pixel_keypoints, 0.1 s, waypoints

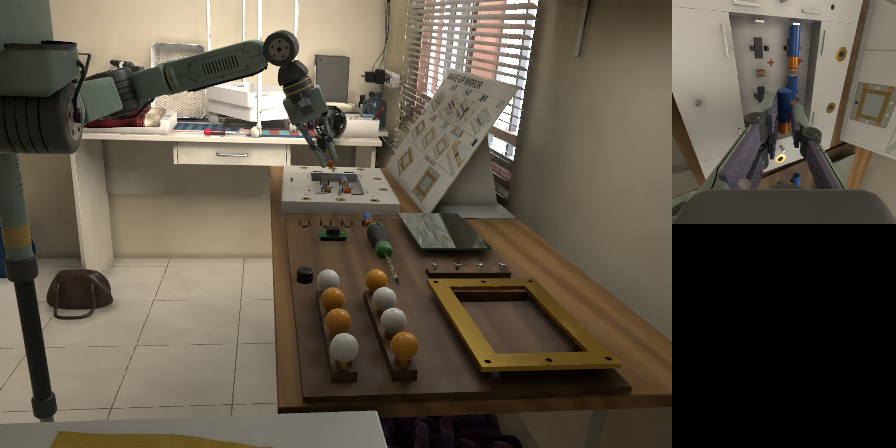R -20 -150 1259, 38 86 33, 92 -38 -5, 13. Base. Camera 366, 5 -94 -33

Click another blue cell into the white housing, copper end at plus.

R466322535483398535491392536 B500499500
